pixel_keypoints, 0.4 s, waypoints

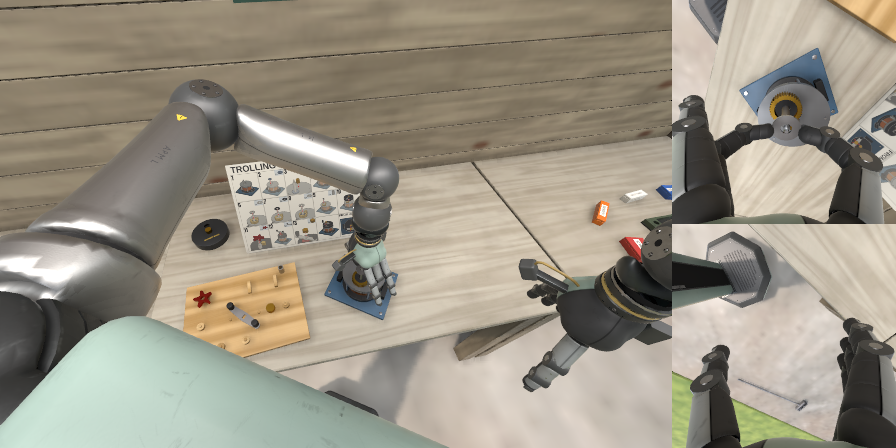R 322 175 408, -1 63 78, 58 -63 52, 126, tips 0 -75 145, 23 74 147, 0 74 147, -23 74 147. L 71 121 690, 0 63 78, -57 -64 52, 25, tips 0 25 129, 23 -91 139, 0 -18 131, -23 -91 138. Base. Head 20 51. Camera 1611, 0 -63 -78

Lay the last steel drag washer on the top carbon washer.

R765622500 L530533515521564507529577519t500497498i500499500m500506498r500500500 B500500500 E499500
